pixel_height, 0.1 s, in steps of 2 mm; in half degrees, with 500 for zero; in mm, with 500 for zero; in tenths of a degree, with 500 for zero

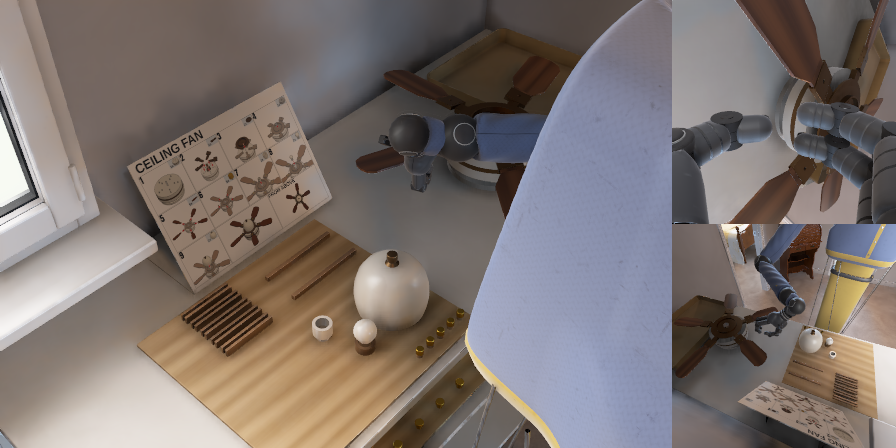R 179 1032 1368, 25 71 66, 30 -70 65, 19, tips 0 -22 159, 15 20 160, -15 20 160. Base. Camera 1996, -2 66 75, 100 3 0

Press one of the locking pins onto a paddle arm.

R436182471486494505501t500500500i500501500m500500500 B500500500
